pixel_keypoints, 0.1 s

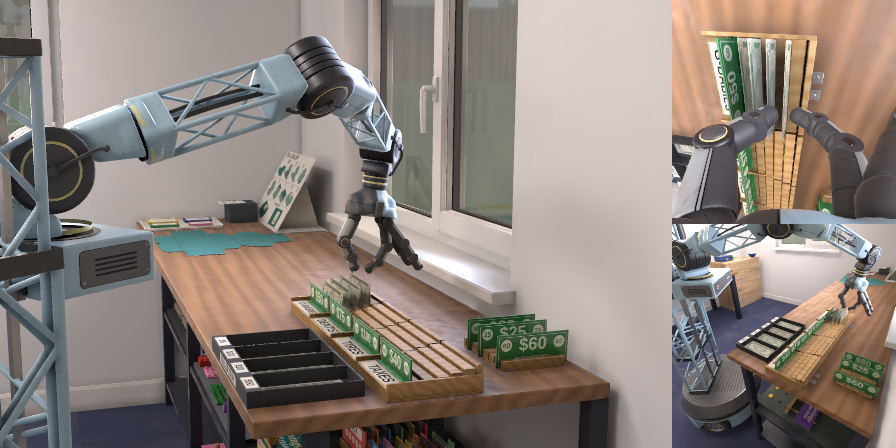R 62 91 2115, -14 98 11, 95 11 30, 13, tips 0 -19 176, 30 125 157, 0 17 178, -30 125 157. Base. Camera 539, 0 -99 -15

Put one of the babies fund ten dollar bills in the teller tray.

R536493501521568501537570502t500500500i500500501m500500500 B500500500
